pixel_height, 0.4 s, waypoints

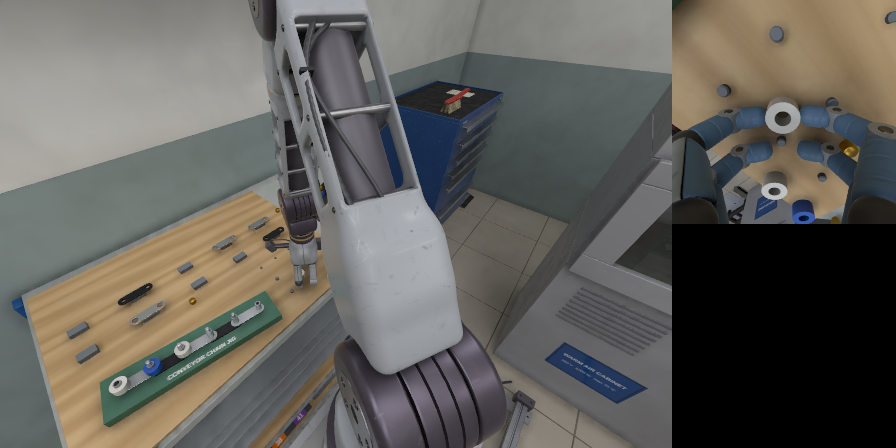R -82 595 483, 0 100 1, -13 -1 99, 26, tips 18 -22 131, 18 21 131, -18 20 130, -18 -19 131. Base. Camera 604, 0 65 76, 100 0 0

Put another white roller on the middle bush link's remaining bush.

R305274010500500500483t500507496i500487493m500489494r500512494
